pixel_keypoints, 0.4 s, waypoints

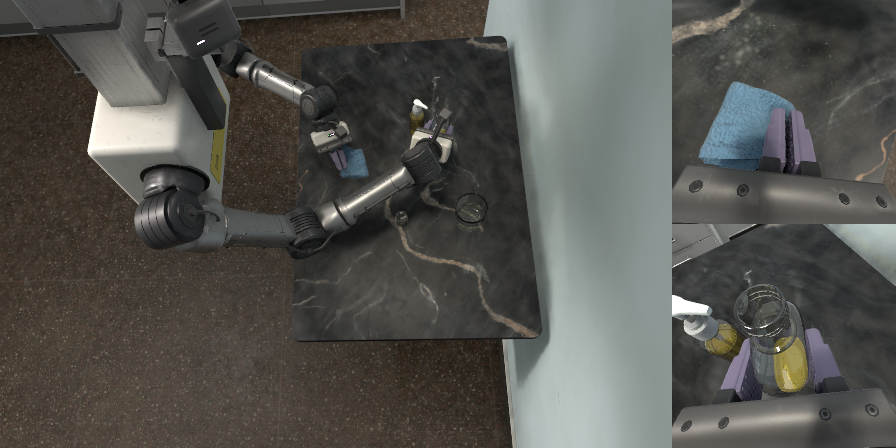R 265 -238 1562, 37 -56 74, 93 30 -24, 43. L 13 -161 1631, 34 89 29, -93 37 -5, 4. Base. Camera 1464, -11 -38 -92

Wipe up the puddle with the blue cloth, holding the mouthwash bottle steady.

R589393500591356500612364501 L484325513498388513503385513 B500500500
